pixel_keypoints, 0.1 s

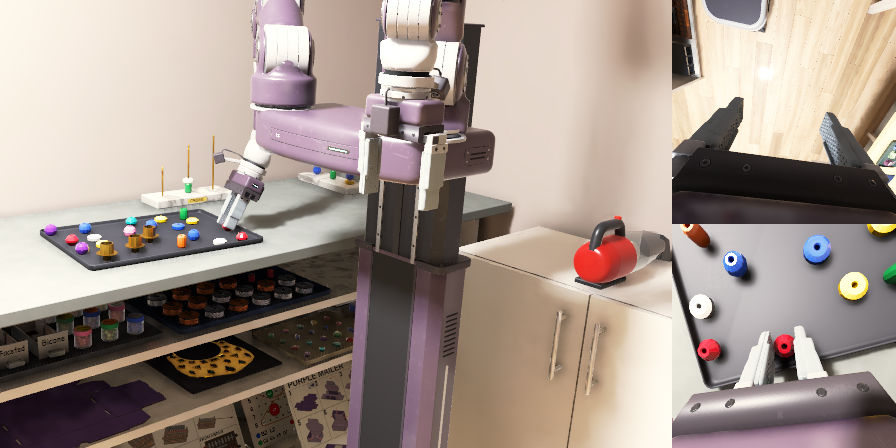R -262 -5 1888, -43 90 -1, -54 -24 81, 27. L 81 -42 1023, -5 96 26, 69 23 -69, 94. Base. Camera 534, 5 -96 -26

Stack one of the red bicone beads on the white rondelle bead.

R412425499394495501388489498 L568313500 B500500500
